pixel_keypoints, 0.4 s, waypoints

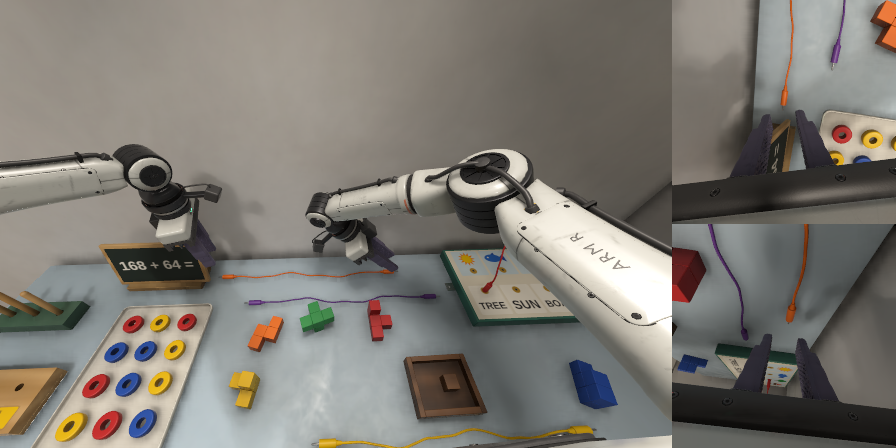R 150 101 620, 69 51 51, -4 -69 73, 34. L -316 77 560, -2 64 76, 30 73 -61, 34. Base. Camera 567, 0 -72 -69

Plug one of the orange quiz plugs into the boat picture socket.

R524526523554566520550543519 L354499519375557517375532516 B500500500
